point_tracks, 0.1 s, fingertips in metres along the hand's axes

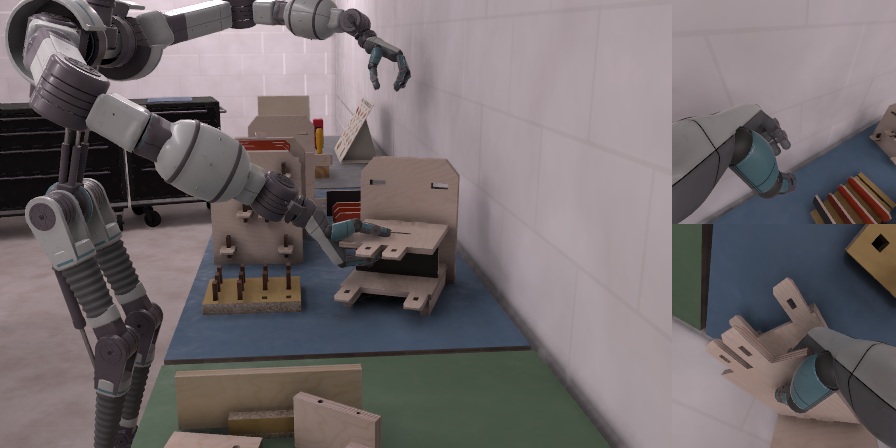R 101 34 1482, 99 -11 8, 8 95 31, 7, tips 21 44 153, 33 70 154, 8 72 154. L 160 -440 2161, -6 97 -21, -99 -3 16, 42, tips 21 -27 153, 34 -89 154, 9 -89 154. Base. Camera 565, -1 -96 -26
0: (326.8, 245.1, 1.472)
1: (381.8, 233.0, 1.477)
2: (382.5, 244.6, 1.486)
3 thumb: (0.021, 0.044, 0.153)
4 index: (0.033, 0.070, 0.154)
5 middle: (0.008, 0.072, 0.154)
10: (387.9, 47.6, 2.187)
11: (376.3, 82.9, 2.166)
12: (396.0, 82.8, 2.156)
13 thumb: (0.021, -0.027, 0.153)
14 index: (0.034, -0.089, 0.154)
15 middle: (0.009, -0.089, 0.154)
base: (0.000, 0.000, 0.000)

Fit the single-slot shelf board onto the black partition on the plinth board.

0: (327.3, 244.1, 1.477)
1: (382.1, 233.2, 1.483)
2: (382.7, 242.0, 1.490)
3 thumb: (0.024, 0.069, 0.143)
4 index: (0.031, 0.059, 0.150)
5 middle: (0.007, 0.057, 0.146)
10: (387.8, 47.6, 2.188)
11: (376.1, 82.8, 2.167)
12: (395.9, 82.7, 2.157)
15 middle: (0.010, -0.089, 0.155)
